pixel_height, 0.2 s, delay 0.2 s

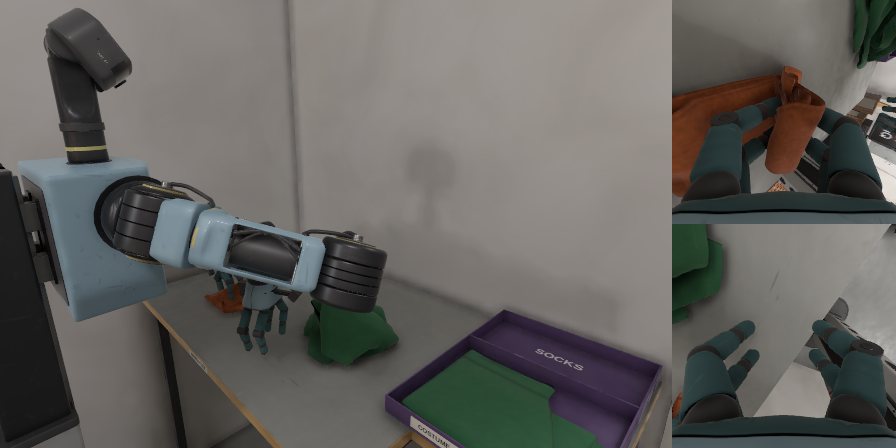R -164 458 738, 0 100 0, -36 0 -93, 59, tips 19 -38 131, 19 37 131, -19 37 131, -19 -37 131. L -326 534 1091, 45 72 -53, 47 -70 -55, 8, tips 18 15 130, 19 -9 128, -19 -10 128, -19 14 130. Base. Camera 574, -1 27 96, 100 3 0

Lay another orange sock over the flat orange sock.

R265335116500500500501t500500500i500500500m500500500r500500500 L234295039502500501517t500507501i500487503m500488502r500508501
